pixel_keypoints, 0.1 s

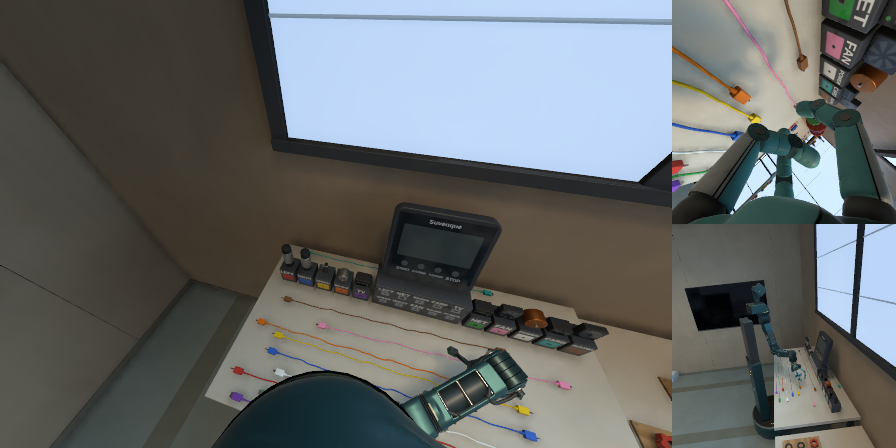R 466 430 639, 71 34 61, 66 -63 -42, 37, tips 0 30 106, 22 13 153, -22 13 153. Base. Head -8 45. Camera 848, 0 -70 -71

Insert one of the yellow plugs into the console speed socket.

R654733498659737489676731492t500500500i500500500m500500500 B500500500
